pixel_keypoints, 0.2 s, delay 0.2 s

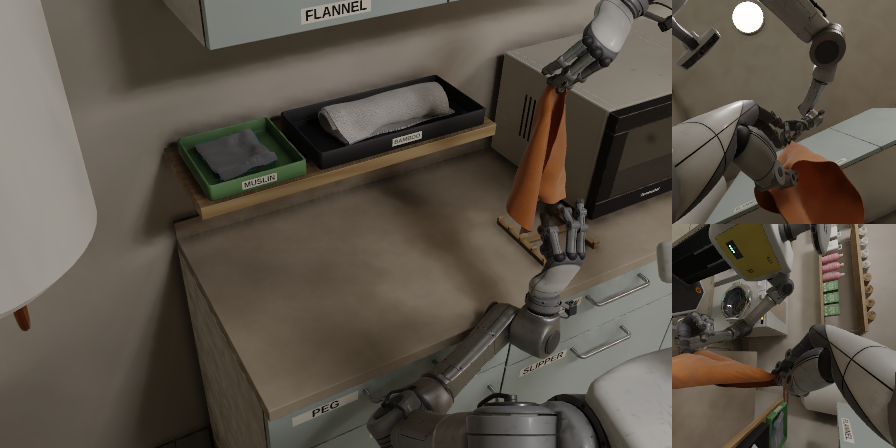R 377 -242 1162, -60 49 63, -31 58 -75, 0, tips 18 48 133, 27 54 136, 7 53 137, -12 51 132. L 406 -15 1270, -11 -96 24, -29 27 92, 59, tips 14 -20 134, 26 -112 135, 7 -79 135, -10 -44 71. Base. Camera 996, -1 -80 -61

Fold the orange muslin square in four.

R781215500721281502720290499t505536480i491475488m497486491r500500500 L727567502704481498725465506t500489498i499510502m500506498r500500498 B500500500
